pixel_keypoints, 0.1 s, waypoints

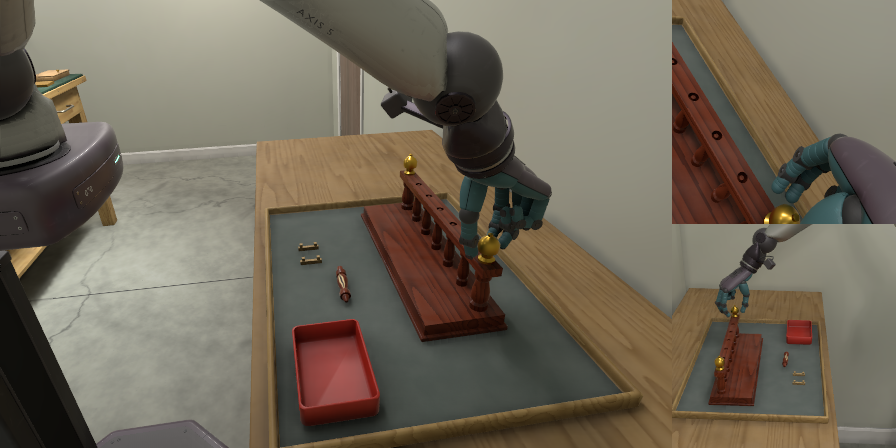R 187 22 529, 1 88 47, 81 -28 52, 36, tips 15 22 124, 23 72 125, 6 73 125, -10 40 66, -21 40 59. Base. Camera 1265, -2 -88 -48

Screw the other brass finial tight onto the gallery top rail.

R666387484658543471642511503t500504500i500498499m500498500l499500500 B500500500
